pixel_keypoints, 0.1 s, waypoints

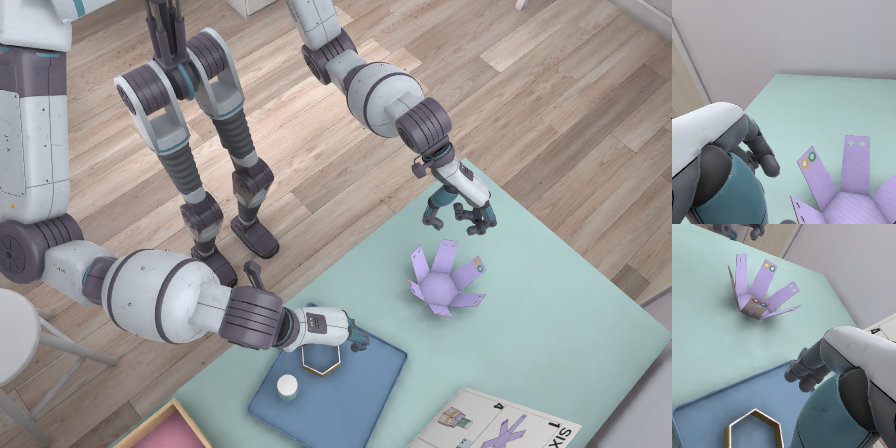R -33 223 1041, -8 47 88, 99 -5 12, 119, tips 21 -12 152, 30 128 154, 6 128 155. L 251 13 1163, -12 75 65, -98 -18 3, 30, tips 24 -23 135, 24 -93 136, 9 -54 92. Base. Camera 1932, 6 -47 -88

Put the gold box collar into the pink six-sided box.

R487645514449679512516672513t500505502i500495501 L631441501602505501629511501t500500500i500501499m500500500 B500501500
